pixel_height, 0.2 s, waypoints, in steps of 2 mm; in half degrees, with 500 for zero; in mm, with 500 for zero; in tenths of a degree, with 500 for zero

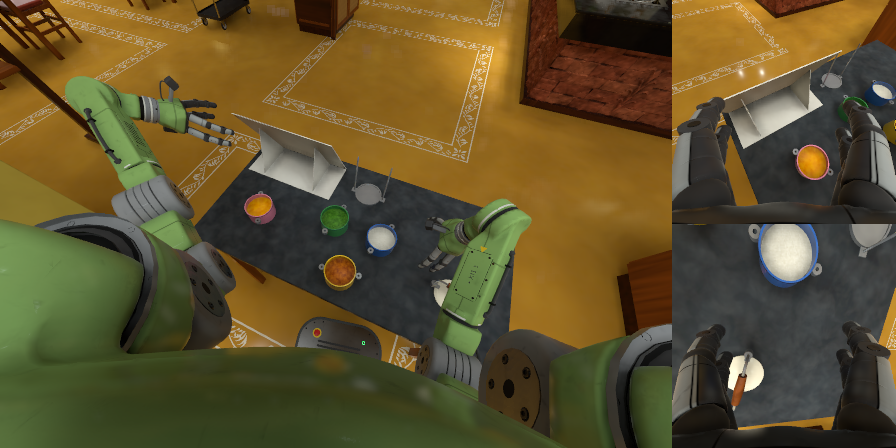R 292 631 278, -14 96 24, 29 -19 94, 126, tips 18 -74 147, 18 74 147, -18 74 147, -18 -74 147. L -352 445 591, 69 57 45, 55 0 -84, 126, tips 18 74 147, 18 -74 147, -18 -74 147, -18 74 147. Base. Camera 1604, 0 88 48, 100 0 0

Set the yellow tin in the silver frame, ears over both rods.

R430243486500500500500 L218123579500500500500i500500500m500500500r500500500 B505464550
